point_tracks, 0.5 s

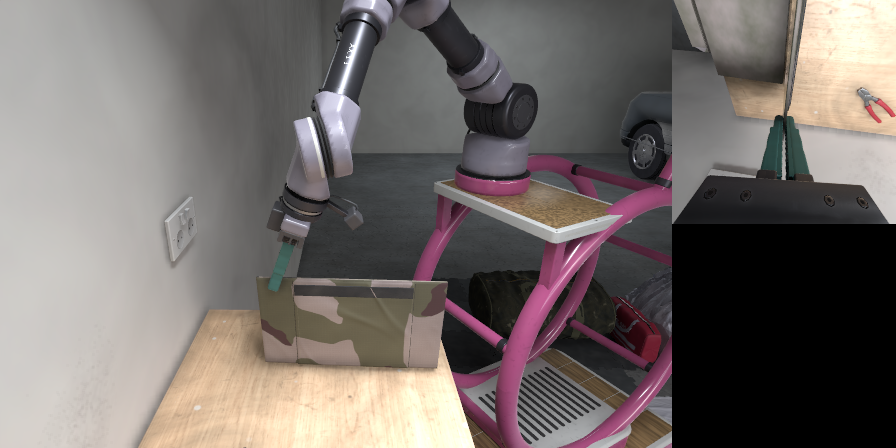R -99 93 746, -33 82 46, -7 47 -88, 4. Camera 552, -1 -93 -37
0: (296.1, 219.5, 0.691)
1: (275.9, 275.6, 0.756)
2: (273.3, 283.9, 0.736)

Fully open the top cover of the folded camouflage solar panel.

0: (295.2, 274.5, 0.609)
1: (274.3, 300.8, 0.713)
2: (268.2, 334.7, 0.672)
